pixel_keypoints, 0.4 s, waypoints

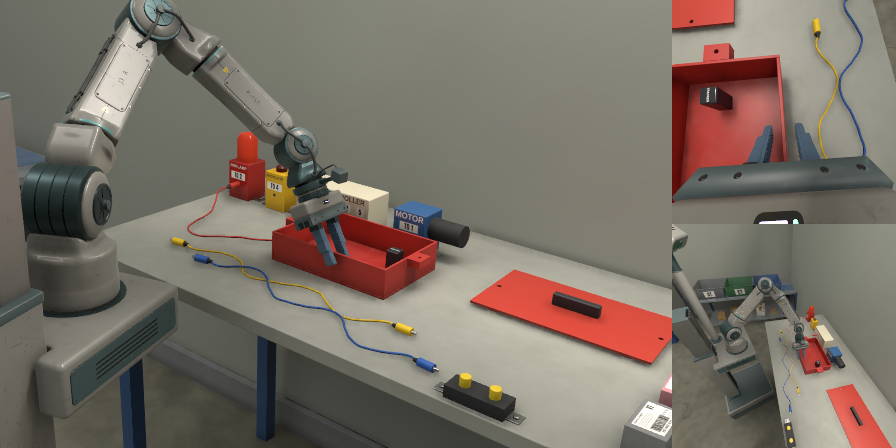R 1 63 1544, 35 93 4, -60 26 -75, 31. Base. Camera 1470, 5 -93 -36

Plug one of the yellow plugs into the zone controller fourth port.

R478461500502545493497549508 B500500500
